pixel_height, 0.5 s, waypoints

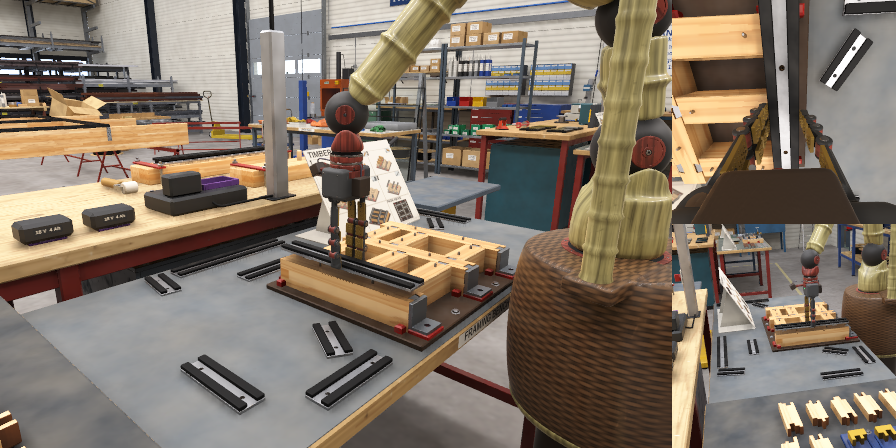R 19 321 905, 0 100 0, -66 0 -75, 45. Base. Camera 436, 0 27 96, 100 0 0

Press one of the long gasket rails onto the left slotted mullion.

R345257108499500500488 B500500500
